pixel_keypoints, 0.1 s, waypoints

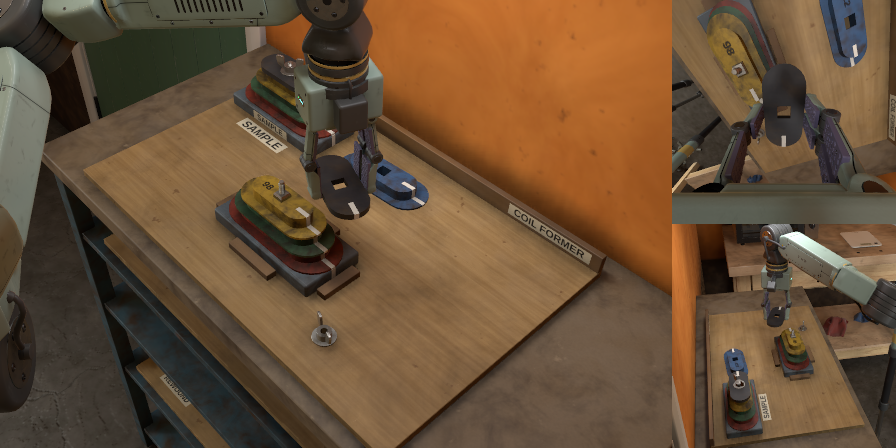R 4 -55 917, 1 72 70, 94 -25 24, 49. Base. Camera 739, 0 -72 -69

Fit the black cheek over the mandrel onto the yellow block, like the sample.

R461279506443420500486394508 B500500500
